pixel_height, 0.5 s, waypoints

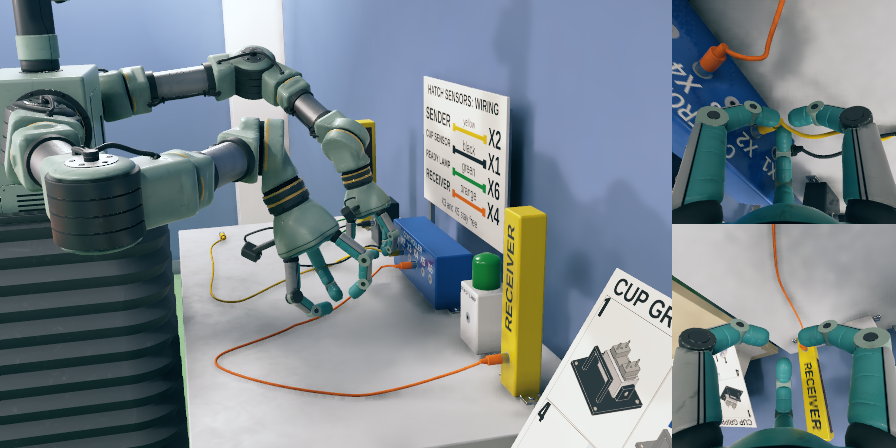R -6 392 988, 42 90 -10, 70 -25 67, 34, tips 0 -25 133, 21 12 133, -21 12 132. L 77 484 1468, 29 95 -9, -95 27 -13, 12, tips 0 14 133, 12 -7 133, -12 -8 133. Base. Camera 530, -1 27 96, 100 3 0

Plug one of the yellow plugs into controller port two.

R341302138501501501501t500500500i501501500m499500500 L382254046500499501507t500503500i503498500m496499499 B500500500
